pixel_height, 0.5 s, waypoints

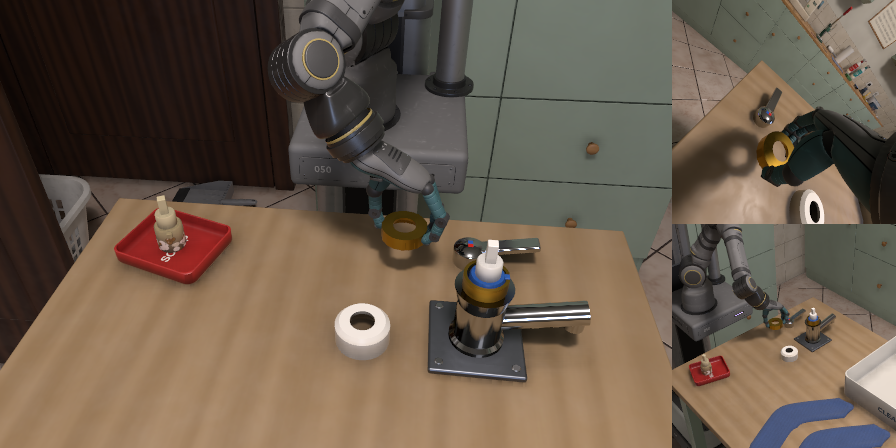R 66 449 544, 0 100 0, 93 0 -36, 46, tips 13 13 104, 18 71 105, 3 71 105. Camera 516, -2 63 77, 100 3 0

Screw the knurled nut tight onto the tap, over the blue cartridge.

R453190166500491499485t501520496i500486498m500489498
